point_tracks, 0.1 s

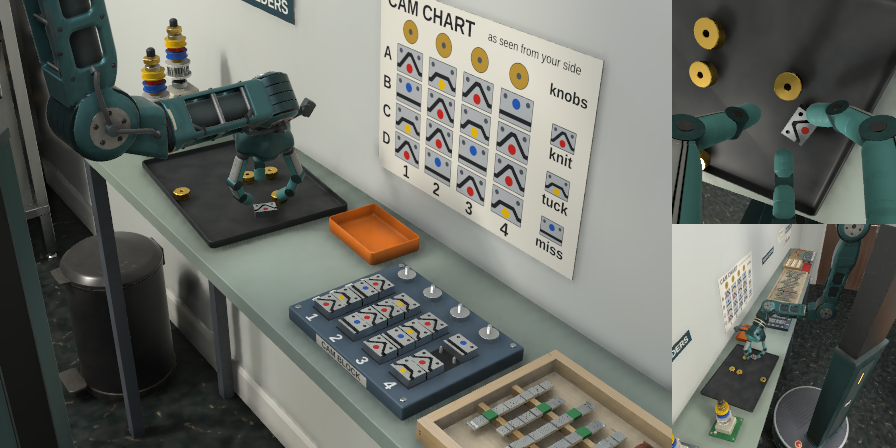R -118 -59 1468, -5 71 71, 22 70 -68, 46, tips 0 -32 152, 27 15 152, -28 16 153. Base. Camera 729, -1 -87 -50
0: (262.2, 129.0, 1.383)
1: (259.0, 173.1, 1.490)
2: (266.0, 200.5, 1.445)
3: (0.000, -0.032, 0.152)
4: (0.027, 0.015, 0.152)
5: (-0.028, 0.016, 0.153)
base: (0.000, 0.000, 0.000)

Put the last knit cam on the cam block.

0: (262.0, 129.6, 1.384)
1: (259.0, 173.6, 1.491)
2: (266.0, 201.0, 1.446)
3: (0.000, -0.031, 0.152)
4: (0.026, 0.015, 0.152)
